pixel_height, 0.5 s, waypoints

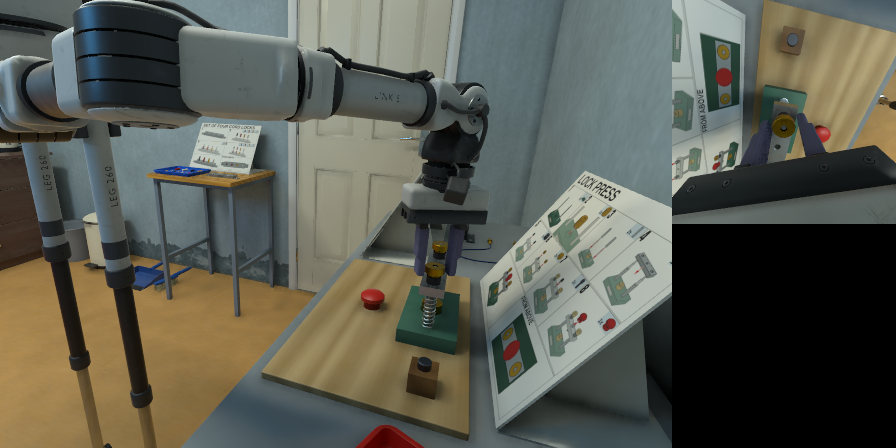R 156 213 495, 0 100 0, -100 0 -7, 36. Base. Camera 352, 1 29 96, 100 -4 0

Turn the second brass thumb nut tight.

R434265139500365500500
